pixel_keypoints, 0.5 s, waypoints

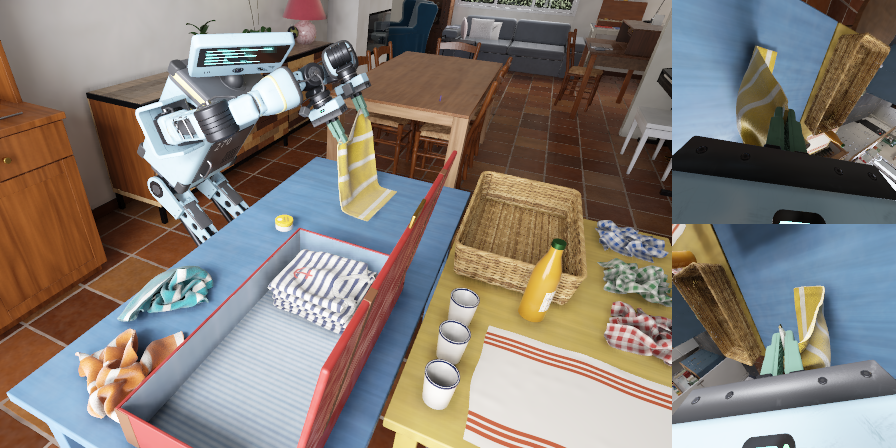R 19 -264 1302, 47 82 32, -78 22 58, 4. L 97 -378 1431, 42 88 21, 78 -24 -57, 3. Base. Camera 740, 4 -84 -54

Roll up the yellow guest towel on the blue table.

R476337526494387531490389526 L502300525515348530512350525 B499500500
